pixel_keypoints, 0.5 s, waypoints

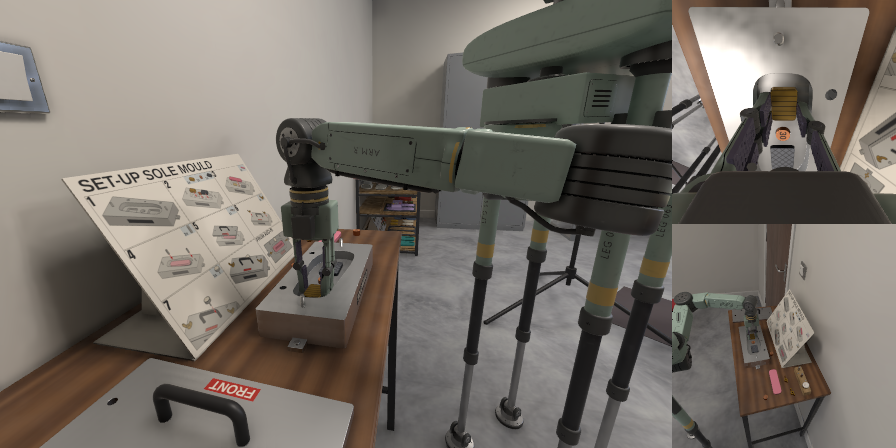R -38 105 538, 4 95 30, -97 -4 25, 31. Base. Camera 1109, -4 -96 -29

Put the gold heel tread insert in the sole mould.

R474492502484588509473587495 B500500500
